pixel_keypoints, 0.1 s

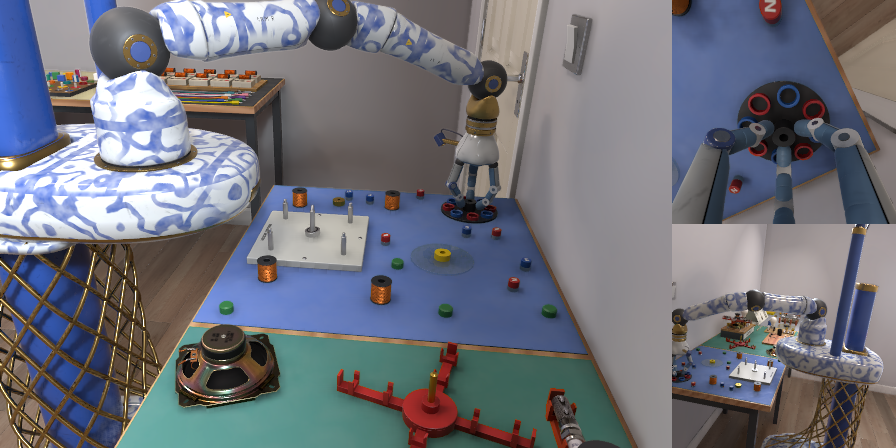R 288 -51 1134, -1 90 44, 95 -13 29, 28, tips 0 -22 147, 19 11 147, -19 11 147. Base. Camera 471, 1 -90 -44

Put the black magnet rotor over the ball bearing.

R640382500627465502638462497t500504500i495497500m506497500
